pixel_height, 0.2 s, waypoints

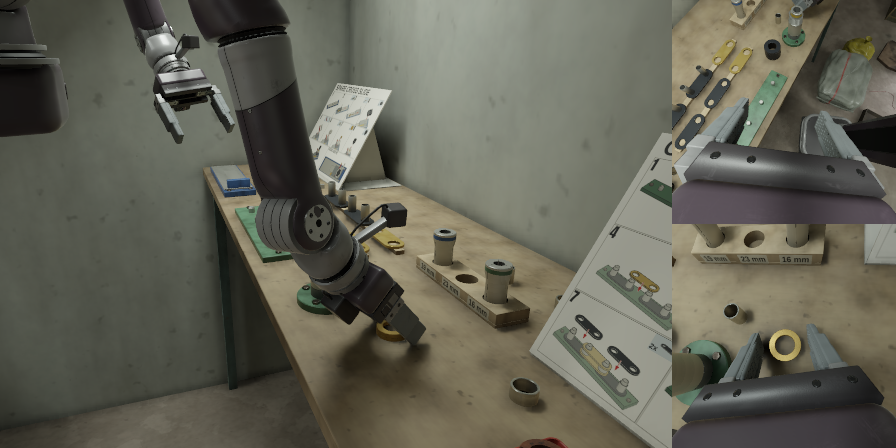R 78 328 573, 54 74 39, 59 0 -81, 62. L -250 128 938, 49 73 -47, -77 10 -63, 94. Base. Camera 347, 0 32 95, 100 0 0

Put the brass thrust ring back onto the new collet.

R394319019500500500460 L203128219500500500500 B500500500
